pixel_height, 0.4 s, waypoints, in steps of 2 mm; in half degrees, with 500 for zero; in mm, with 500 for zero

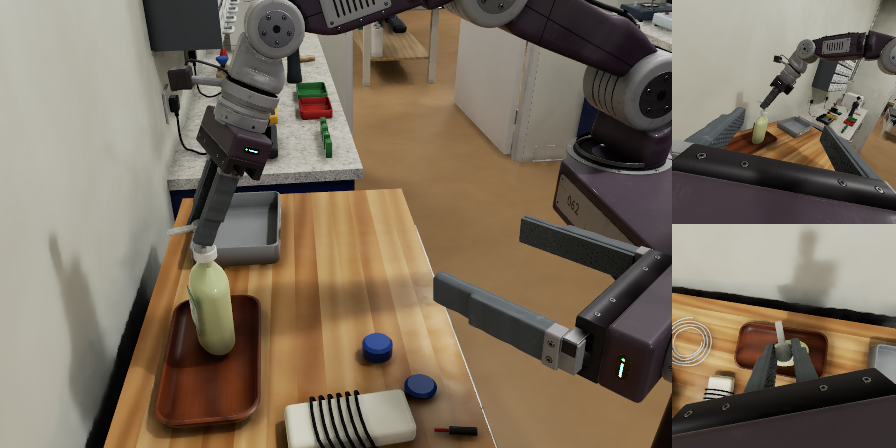R -175 383 637, -39 90 -20, -46 0 89, 23. L 127 276 404, -68 7 73, 73 -1 68, 110. Camera 1518, -1 51 86, 100 1 0

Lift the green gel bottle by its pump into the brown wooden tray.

R202233564500500500478 L495259621500500500500
